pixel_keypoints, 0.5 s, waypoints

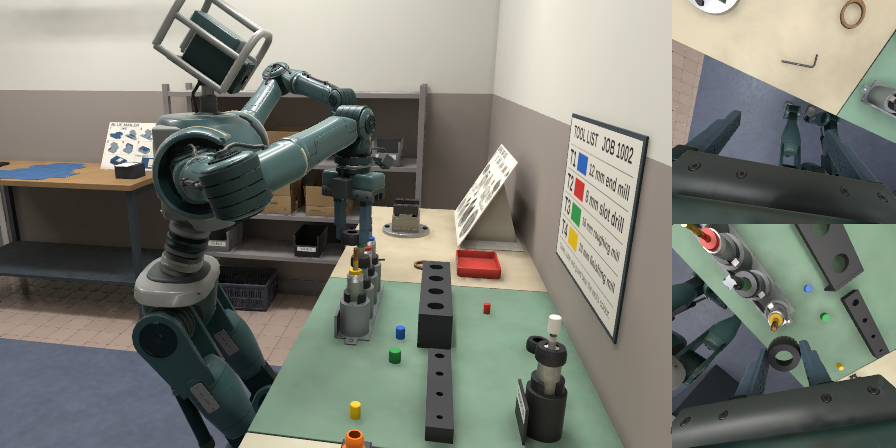R 31 20 1015, 0 96 26, 81 16 -56, 41. L 17 -136 1512, 0 96 27, 3 27 -96, 110. Base. Camera 512, 0 -96 -27

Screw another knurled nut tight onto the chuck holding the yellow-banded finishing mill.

R519426527507515523530521532 L505363500506433500504421500 B500501500
